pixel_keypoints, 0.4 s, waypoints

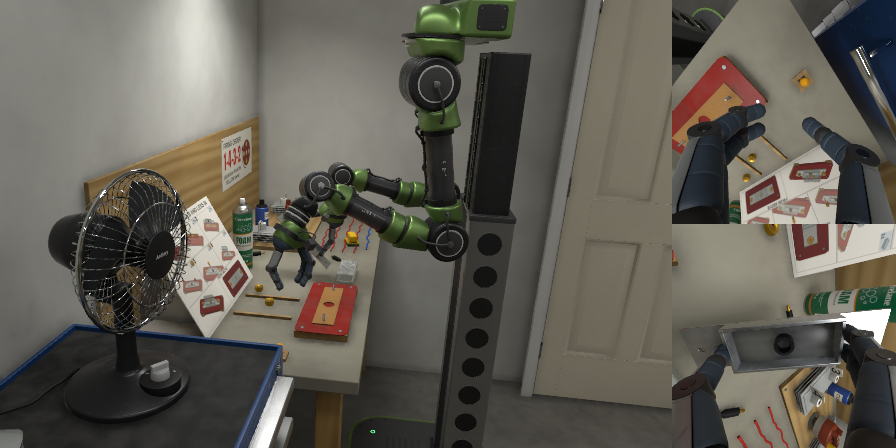R -91 43 1754, -69 66 30, -69 -72 -1, 119, tips 0 -68 146, 12 67 147, -12 67 147. L -110 137 1287, -4 96 29, -79 15 -59, 40, tips 0 29 146, 12 -28 147, -12 -28 146. Base. Camera 700, 4 -95 -30

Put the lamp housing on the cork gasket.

R492484469479545452463506497t500529504i500474504m500473504 L454513500444588502463581498t500500499i500500500m500499500 B500500500
